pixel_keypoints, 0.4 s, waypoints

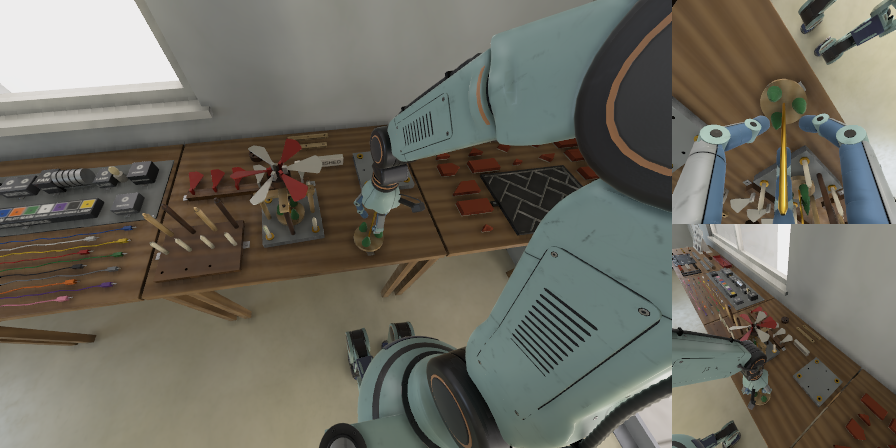R 107 -16 625, 0 51 86, -85 45 -27, 39, tips 0 -27 147, 25 14 147, -24 13 146. Base. Camera 673, 0 -51 -86

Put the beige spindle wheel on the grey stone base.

R545450500543484497530496502t500507500i495497500m504498501 B500500500
